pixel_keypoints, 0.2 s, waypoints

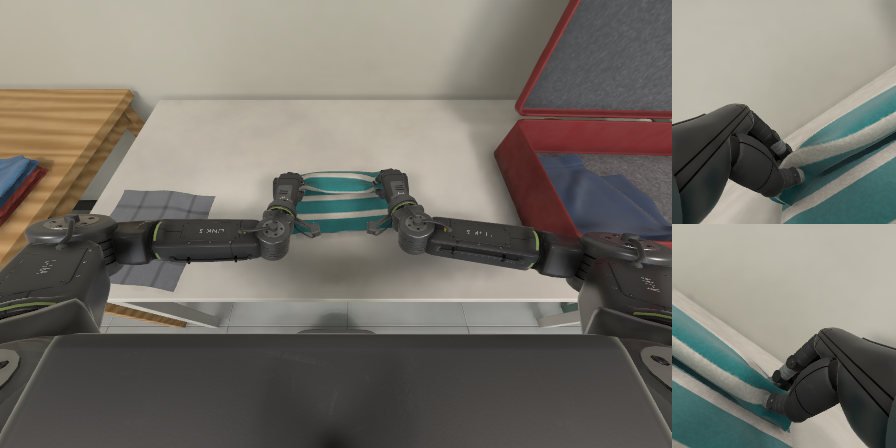R 110 -110 622, -20 -20 96, -3 -98 -21, 5, tips 14 22 105, 21 37 104, 5 42 107, -11 39 102, -23 40 92. L -91 -102 618, 15 -22 97, 3 98 21, 5, tips 14 -24 105, 17 -42 105, 1 -40 107, -11 -39 102, -23 -40 92. Base. Head 0 60. Camera 1285, 0 -50 -87

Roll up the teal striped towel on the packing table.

R561433486540440489540430492t499507498i498508502m498509500r499514502l497512503 L448439486465444488465434492t499496498i502495500m501492499r499490501l497488502 E500500
